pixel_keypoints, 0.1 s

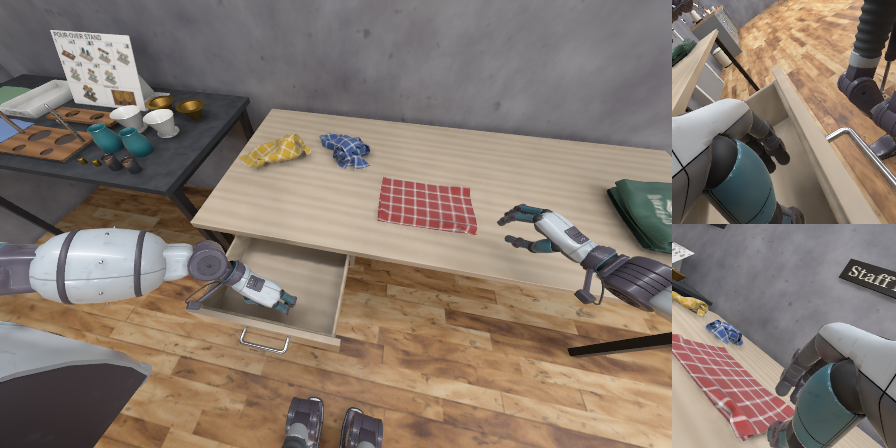R 501 18 648, -24 1 97, -32 -94 -7, 32, tips 21 32 153, 30 84 155, 6 84 155. L -193 251 689, 3 60 80, -98 -14 14, 55, tips 21 -21 153, 30 -96 155, 6 -96 154. Base. Head 11 54. Camera 1436, 0 -58 -81

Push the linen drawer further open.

R720509500673522500668493499t500500500i500500501m500500500 L424603494423620496449627494t500500500i500501500m500501500 B500500500 E500500
